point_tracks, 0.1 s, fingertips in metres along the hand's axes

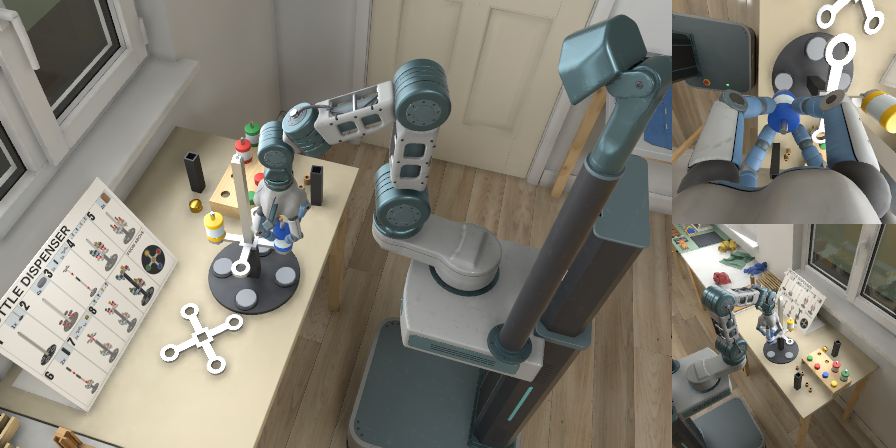R -121 12 1351, -3 62 79, -58 -65 49, 37, tips 0 -28 157, 27 0 157, 0 29 157, -29 0 157. Base. Camera 1281, 2 -62 -78
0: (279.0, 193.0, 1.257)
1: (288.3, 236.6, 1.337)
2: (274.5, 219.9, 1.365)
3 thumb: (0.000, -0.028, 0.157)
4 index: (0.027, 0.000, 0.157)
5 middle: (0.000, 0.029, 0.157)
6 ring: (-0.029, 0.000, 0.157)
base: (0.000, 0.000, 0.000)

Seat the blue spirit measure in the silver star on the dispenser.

0: (278.9, 192.9, 1.257)
1: (289.2, 237.7, 1.336)
2: (273.4, 218.7, 1.368)
3 thumb: (0.000, -0.033, 0.157)
4 index: (0.033, 0.000, 0.157)
5 middle: (0.000, 0.034, 0.157)
6 ring: (-0.034, 0.000, 0.157)
